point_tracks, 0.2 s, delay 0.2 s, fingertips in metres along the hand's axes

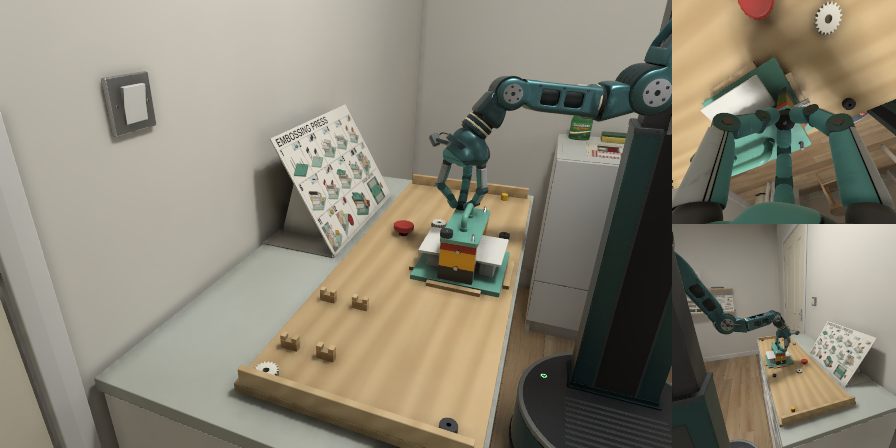R 273 -48 1042, 0 91 42, 99 -5 10, 16, tips 0 -15 151, 14 8 151, -15 9 151. Base. Camera 528, -1 -91 -42
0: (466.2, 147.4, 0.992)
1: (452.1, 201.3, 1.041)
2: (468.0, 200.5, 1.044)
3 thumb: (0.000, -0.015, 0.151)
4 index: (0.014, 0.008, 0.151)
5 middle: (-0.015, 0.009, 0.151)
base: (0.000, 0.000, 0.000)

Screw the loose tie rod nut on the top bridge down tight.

0: (467.0, 147.2, 0.992)
1: (452.3, 201.1, 1.041)
2: (469.5, 200.3, 1.044)
3 thumb: (0.000, -0.017, 0.151)
4 index: (0.015, 0.009, 0.151)
5 middle: (-0.016, 0.009, 0.151)
base: (0.000, 0.000, 0.001)
